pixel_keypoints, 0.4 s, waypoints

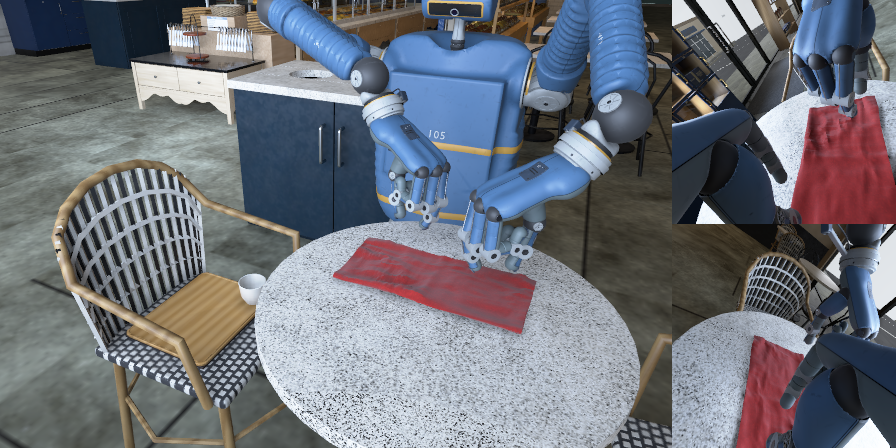R 172 -21 1055, -6 90 43, 67 35 -65, 24, tips 27 39 197, 28 107 199, 11 70 118, -18 65 104. L 295 66 882, -3 88 47, 99 -2 10, 25, tips 26 -39 198, 28 -110 200, 11 -70 120, -18 -65 107. Camera 1345, 1 -88 -48

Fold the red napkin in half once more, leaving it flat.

R611441507592513498614521506t500499501i499503501m500500501r500500502 L607485549612571534587561559t500500500i499499500m500500500r500500500
